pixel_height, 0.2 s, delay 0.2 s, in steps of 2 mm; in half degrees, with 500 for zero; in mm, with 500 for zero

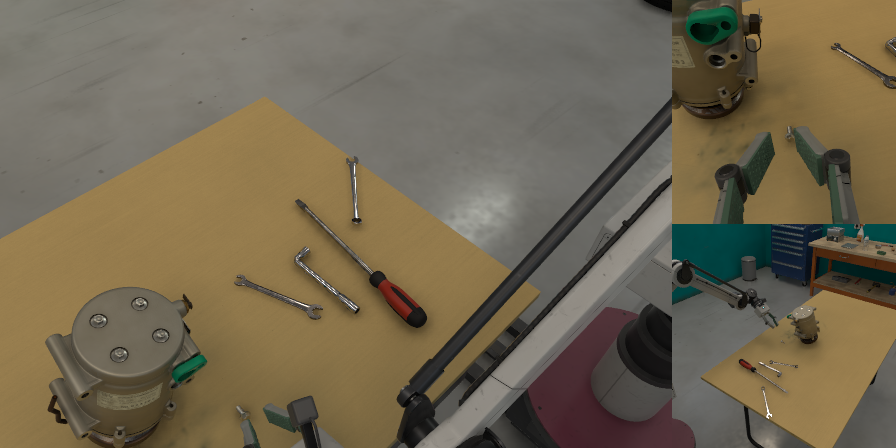R -89 729 296, -53 53 66, 78 0 62, 22. Camera 1580, 1 76 65, 100 -1 0

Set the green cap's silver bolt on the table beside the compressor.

done
